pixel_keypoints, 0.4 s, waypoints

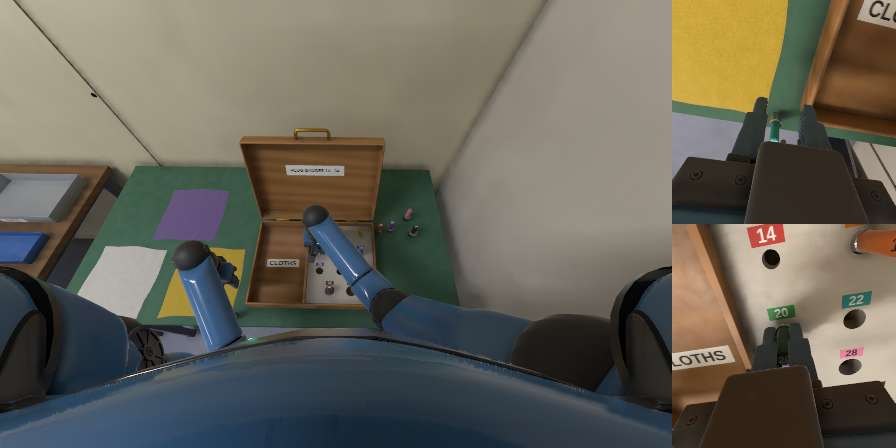R -58 94 892, 0 50 87, 100 0 0, 14. L -336 186 765, 1 50 87, 100 0 -1, 35. Base. Head 0 60. Camera 874, 0 -50 -87

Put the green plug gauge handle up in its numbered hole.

R481514500477537500490537500 L376568500401587500384587499 B500500500
